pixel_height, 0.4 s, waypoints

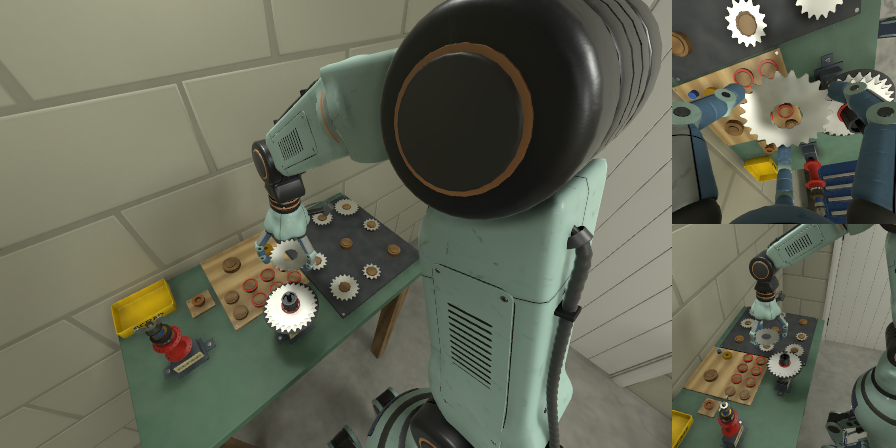R -107 482 380, -5 100 -1, -17 -2 -99, 93, tips 0 -52 146, 49 28 146, -48 29 147. Base. Camera 645, 0 71 70, 100 0 0

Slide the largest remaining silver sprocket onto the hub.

R286275192499497502486t500505500i495497500m505496500
